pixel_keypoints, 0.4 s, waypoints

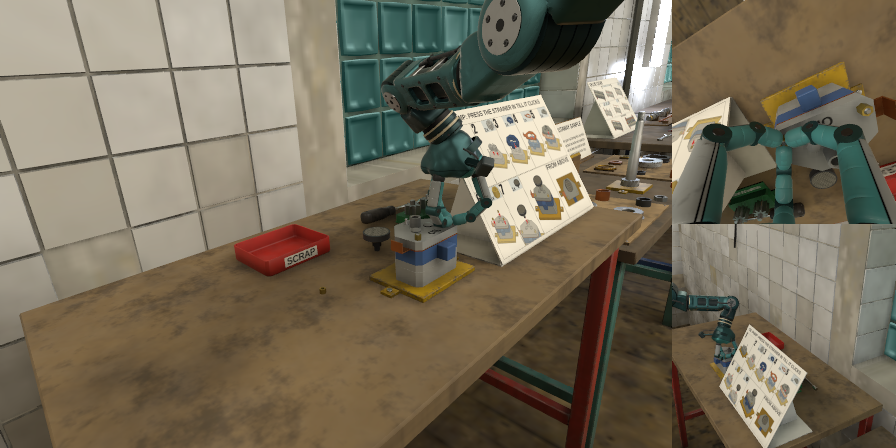R 198 2 708, 7 94 33, -97 -2 25, 6, tips 0 -11 135, 9 5 136, -10 6 135. Base. Camera 346, -8 -94 -34

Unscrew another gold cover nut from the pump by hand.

R614398499616499511609502488t500503498i495497497m504498497 B500500500
